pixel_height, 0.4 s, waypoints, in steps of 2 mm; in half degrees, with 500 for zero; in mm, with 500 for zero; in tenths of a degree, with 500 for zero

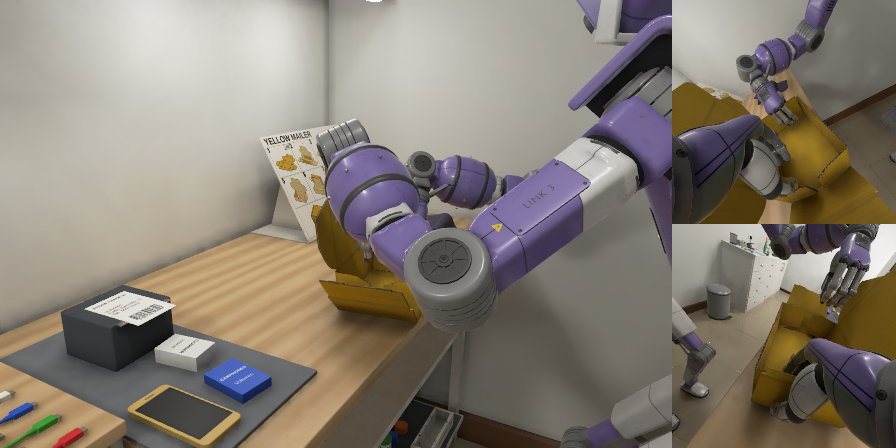R 185 407 1068, 18 98 -10, -49 0 -87, 29, tips 14 25 125, 21 69 125, 4 69 125, -13 69 121. L 64 305 880, 1 100 0, -35 0 -94, 27, tips 15 -26 125, 21 -67 126, 4 -68 125, -13 -68 121. Base. Camera 1214, 0 28 96, 100 0 0

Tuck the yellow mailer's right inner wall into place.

R420264403500500500499t501501499i499501500m500500500r500499501 L358265440500501501499t500500500i500500500r500500500 B500500500
